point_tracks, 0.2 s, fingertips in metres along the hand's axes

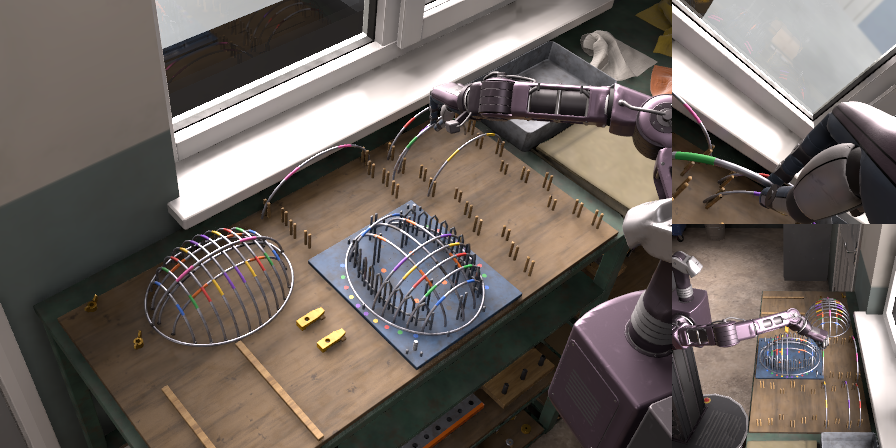R 188 -192 1609, -15 50 85, -49 -79 38, 0, tips 13 31 105, 14 44 106, 5 37 56, -8 35 50, -18 34 45. Base. Camera 1269, 3 -68 -73
0: (452.0, 80.1, 1.507)
1: (437.6, 125.1, 1.605)
2: (432.0, 117.2, 1.613)
3 thumb: (0.013, 0.031, 0.105)
4 index: (0.014, 0.044, 0.106)
5 middle: (0.005, 0.037, 0.056)
6 ring: (-0.008, 0.035, 0.050)
7 little: (-0.018, 0.034, 0.045)
base: (0.000, 0.000, 0.000)

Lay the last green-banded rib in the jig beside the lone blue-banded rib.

0: (434.6, 99.9, 1.467)
1: (421.5, 145.4, 1.564)
2: (415.8, 137.3, 1.572)
3 thumb: (0.015, 0.040, 0.102)
4 index: (0.014, 0.040, 0.104)
